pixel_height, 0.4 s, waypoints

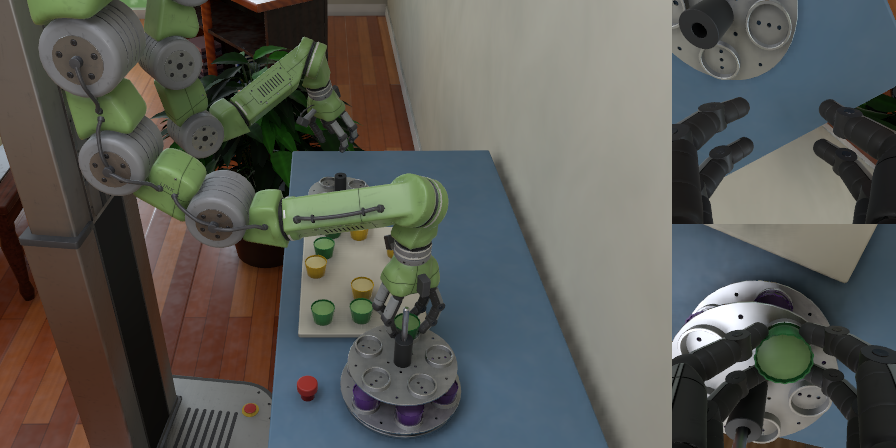R 123 815 854, 0 100 0, 92 0 38, 23, tips 19 -19 146, 18 20 146, -18 21 146, -18 -21 146. L 1 808 1516, 24 94 24, -71 0 70, 54, tips 19 35 147, 18 -35 147, -18 -34 147, -18 34 147. Base. Camera 919, 0 58 82, 100 0 0

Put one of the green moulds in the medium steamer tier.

R406322104500500500508t500495500i500505500m500505500r500495500 L335137111500500500499t500500500i500500500m500500500r500500500 B500500500
